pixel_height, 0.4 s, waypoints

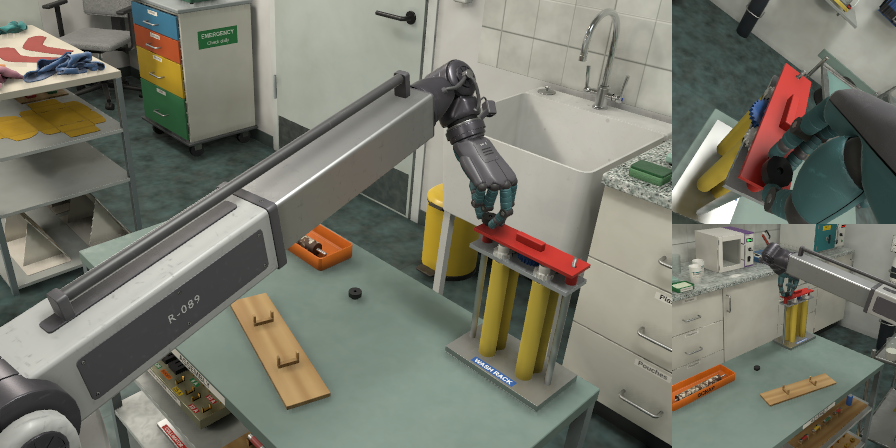R 271 544 1004, 1 100 1, 56 0 -83, 19, tips 14 30 122, 24 65 123, 6 64 122, -8 28 66, -16 31 57. Base. Camera 818, 1 49 87, 100 -2 0

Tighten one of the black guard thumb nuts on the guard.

R489215274500477500504t500498500i500501500m500502500r500500499l501500502 B500500500
